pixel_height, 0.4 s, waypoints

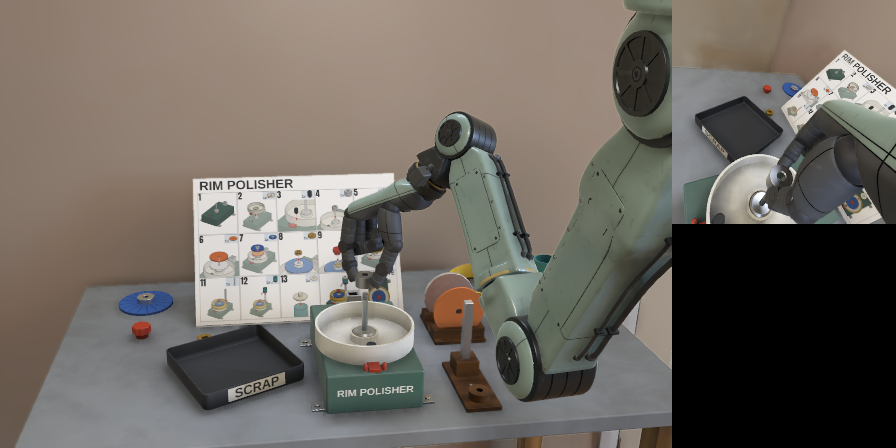R 48 462 1063, -14 97 -19, -80 1 60, 12, tips 20 34 148, 21 77 150, 8 54 76, -13 51 67. Base. Camera 643, 0 34 94, 100 -1 0

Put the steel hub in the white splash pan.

R365277174499500499488t503524492i504476492m500500500r500500500 B500500500
